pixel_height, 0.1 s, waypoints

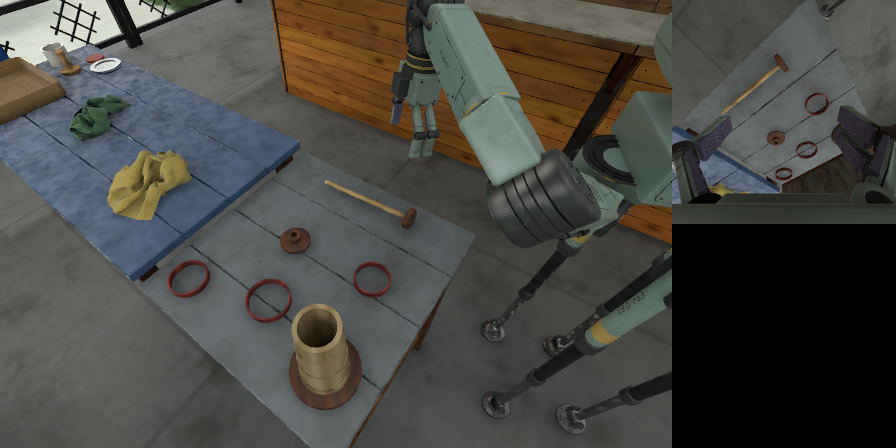R 133 446 591, -8 99 -10, 25 -8 -96, 120. Base. Camera 736, -3 77 63, 100 4 0

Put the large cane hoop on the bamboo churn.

R392148275496464511501 B500500500
